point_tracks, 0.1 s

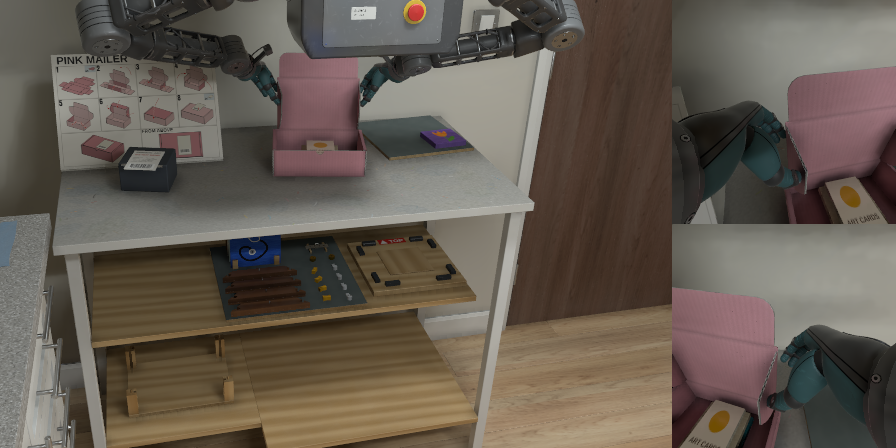R 75 -347 2050, -56 69 47, -2 -57 82, 56, tips 16 11 125, 21 82 125, 4 82 125, -13 82 122. L -163 -346 2022, 47 67 58, 16 58 -80, 56, tips 17 -11 124, 21 -82 125, 4 -82 125, -13 -82 122. Base. Camera 1732, 4 -88 -47
0: (388.9, 60.0, 1.994)
1: (363.5, 101.1, 2.019)
2: (362.2, 89.0, 2.081)
3: (0.016, 0.011, 0.125)
4: (0.021, 0.082, 0.125)
5: (0.004, 0.082, 0.125)
6: (-0.013, 0.082, 0.122)
10: (249.7, 57.8, 1.953)
11: (275.1, 99.9, 1.992)
12: (272.4, 87.3, 2.052)
13: (0.017, -0.011, 0.124)
14: (0.021, -0.082, 0.125)
15: (0.004, -0.082, 0.125)
16: (-0.013, -0.082, 0.122)
base: (0.000, 0.000, 0.000)

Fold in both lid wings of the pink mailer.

0: (387.0, 59.4, 2.011)
1: (362.6, 100.3, 2.020)
2: (359.2, 91.4, 2.086)
3: (0.019, 0.011, 0.125)
10: (250.0, 57.1, 1.970)
11: (275.7, 99.0, 1.992)
12: (274.7, 89.9, 2.058)
13: (0.018, -0.012, 0.124)
15: (0.004, -0.081, 0.125)
